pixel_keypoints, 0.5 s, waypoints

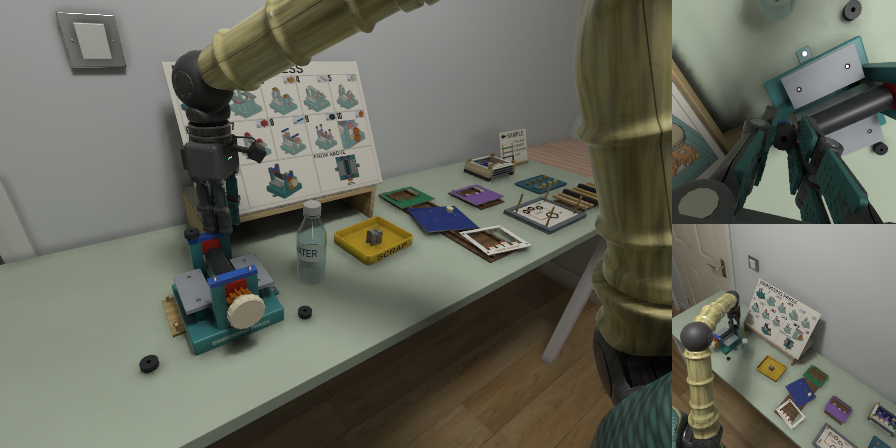R -208 -10 624, -5 87 49, -17 48 -86, 21. Base. Camera 458, 5 -87 -49

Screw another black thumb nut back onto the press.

R376394498384481503387501494 B500500500
